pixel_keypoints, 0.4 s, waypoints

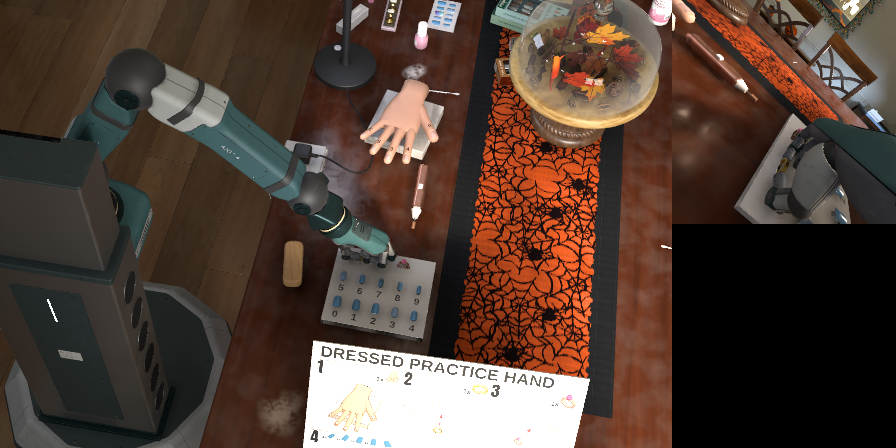R 59 75 1920, -2 58 81, 98 17 -10, 10, tips 17 28 106, 18 64 107, 6 43 72. Base. Camera 1615, 2 -58 -81

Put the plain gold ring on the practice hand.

R532498496524551496536555496t500502500i500498500m500500497 B500500500
